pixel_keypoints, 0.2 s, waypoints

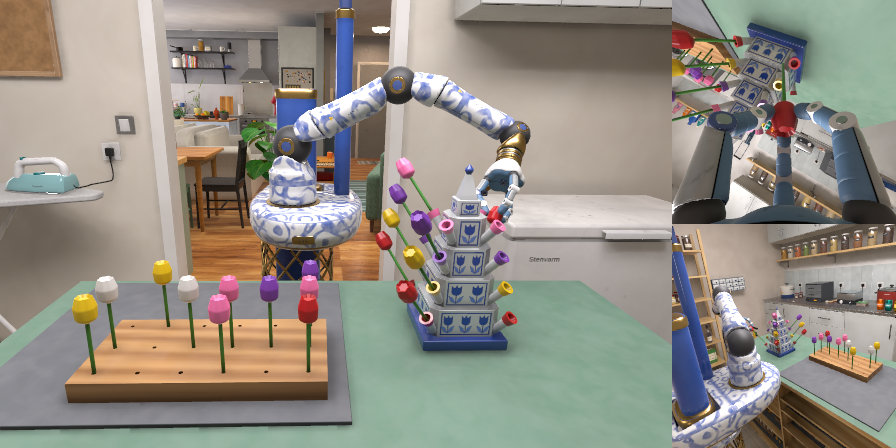R 367 -26 964, -37 80 -47, 91 21 -36, 26, tips 0 -20 146, 19 11 147, -18 10 146. Base. Camera 452, 1 -96 -28

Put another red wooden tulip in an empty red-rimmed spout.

R674430499659486492674490499t500508497i488493495m511494495 B500500501
